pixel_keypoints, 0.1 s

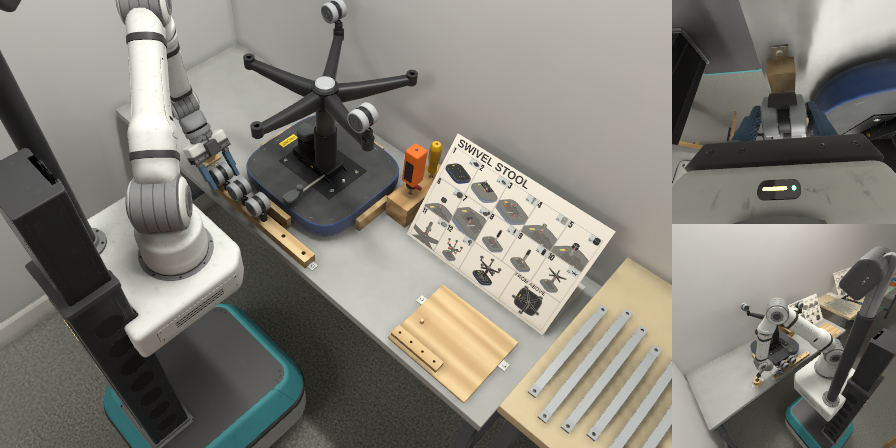R -302 -123 1646, 40 83 39, 71 -55 44, 64. Base. Camera 1965, 0 -62 -79

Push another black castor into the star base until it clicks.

R366372500382437505394425495 B500500500
